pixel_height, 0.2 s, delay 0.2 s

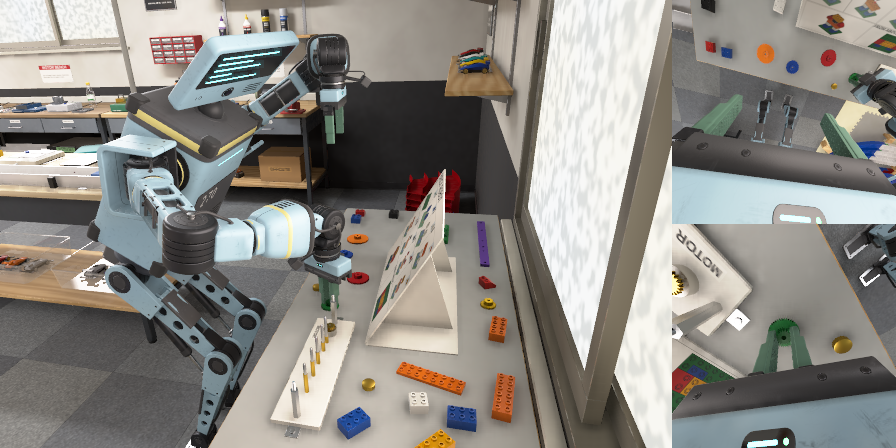R -45 620 944, 0 100 0, -74 0 67, 18. L -15 282 1236, 0 100 0, -21 0 -98, 110. Base. Camera 638, -2 41 91, 100 5 0

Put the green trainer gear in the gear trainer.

R327275093501497500491 L335133356
